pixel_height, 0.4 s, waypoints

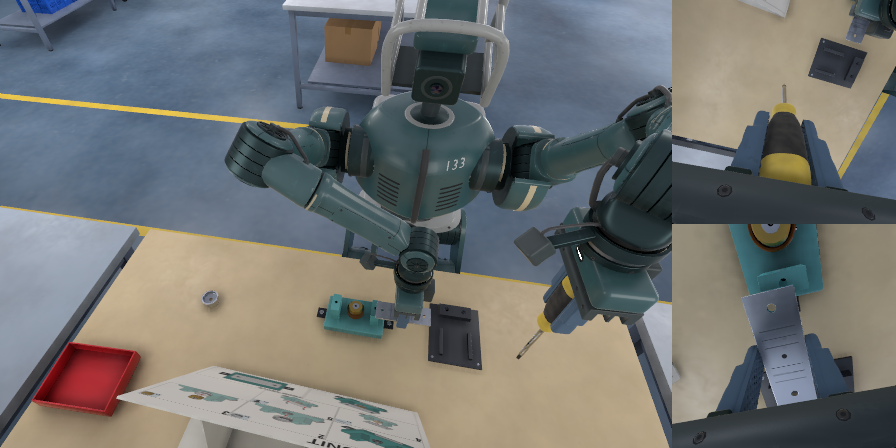R 133 710 400, -1 100 0, 17 0 98, 39. L 265 410 234, 0 100 1, 13 -1 99, 29. Base. Camera 790, 0 74 67, 100 1 0

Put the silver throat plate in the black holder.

R446327063499501499490 L558309380500500500471 B501500500
